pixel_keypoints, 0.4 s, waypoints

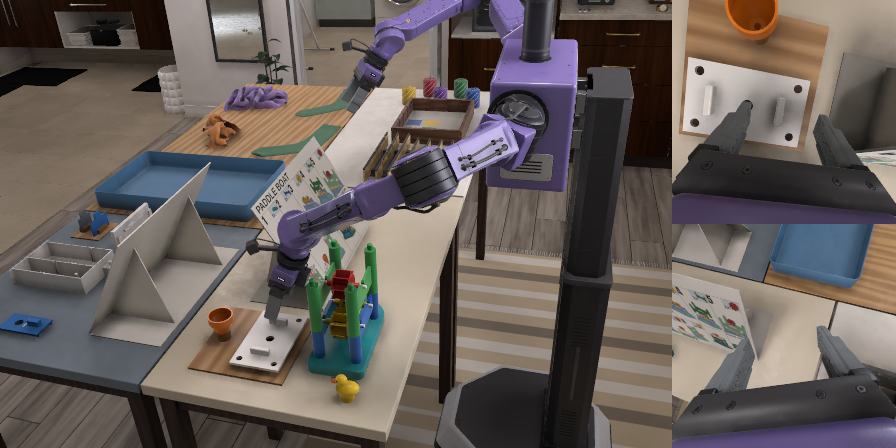R 38 -341 1875, -51 78 36, -14 -48 86, 80. L -127 175 1485, -26 78 57, 30 -50 81, 80. Base. Camera 963, -7 -86 -50

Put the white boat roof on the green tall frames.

R535263500 L453569507447617495437639519 B500500500
